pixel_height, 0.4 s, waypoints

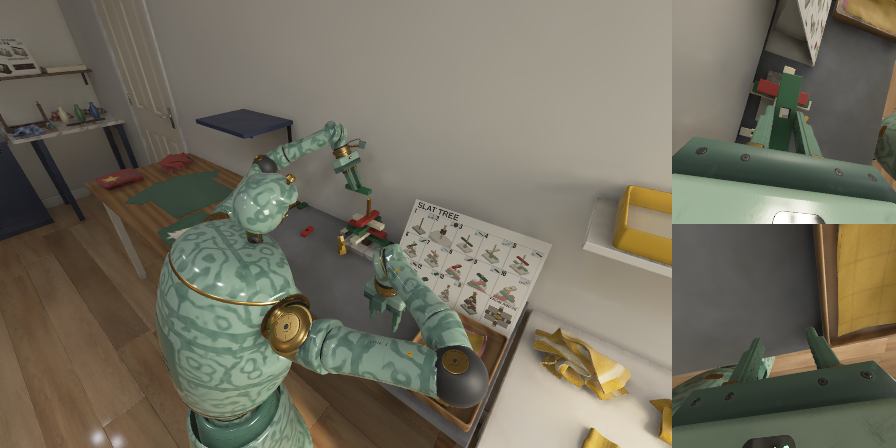R 124 687 564, 0 100 0, 75 0 -66, 59. L 72 518 1056, 39 87 -30, -59 -1 -81, 27. Base. Camera 789, -1 55 84, 100 1 0

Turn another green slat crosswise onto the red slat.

R382319102500500500500 L367189267500509498495 B500500500
